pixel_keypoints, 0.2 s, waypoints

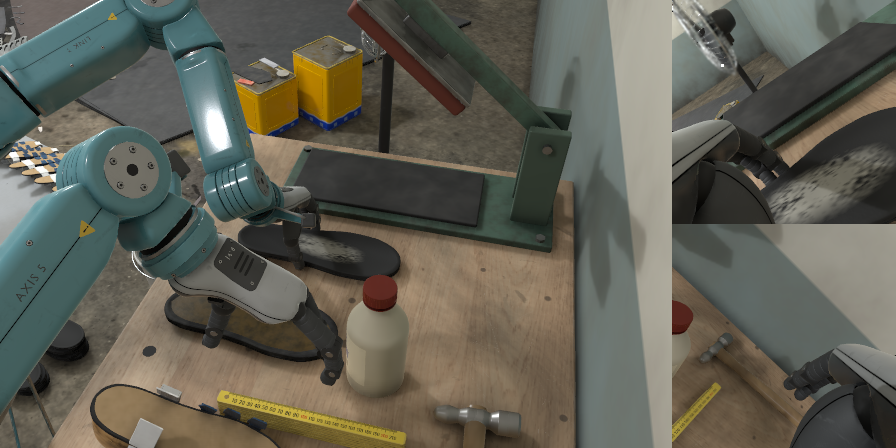R -62 118 612, 0 75 66, 97 17 -19, 96, tips 15 -12 123, 21 106 124, 4 106 125. L -49 31 1027, 20 74 64, -22 67 -71, 67, tips 15 -8 125, 21 -90 126, 4 -89 125. Camera 726, 0 -75 -66

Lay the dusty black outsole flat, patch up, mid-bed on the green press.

R423550500 L450423487462538493474491483t503462492i500526498m500515498
